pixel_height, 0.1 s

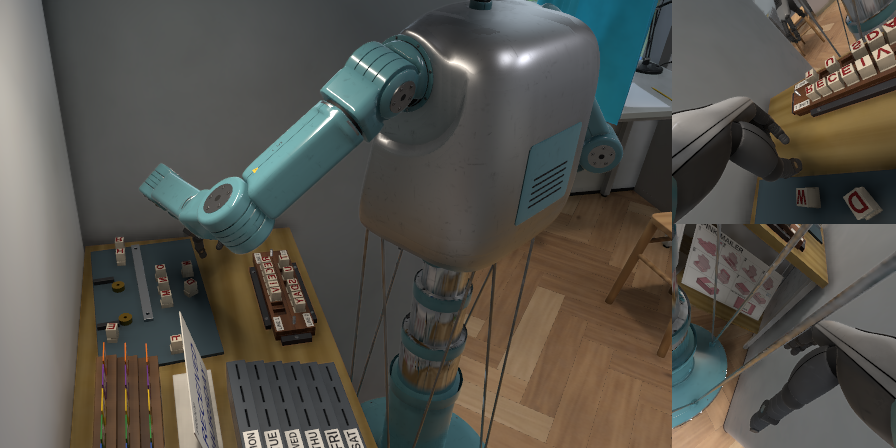R 279 874 1327, 15 99 -1, -98 15 9, 96, tips 15 -12 123, 21 106 124, 4 106 125. L -214 798 1146, -7 99 9, -68 2 -73, 15, tips 15 -26 124, 15 -68 125, 7 -43 73. Base. Camera 869, 4 53 85, 100 -7 0

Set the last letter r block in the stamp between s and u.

L185242071502472505499t500500500i500500500m500500500 B500500500
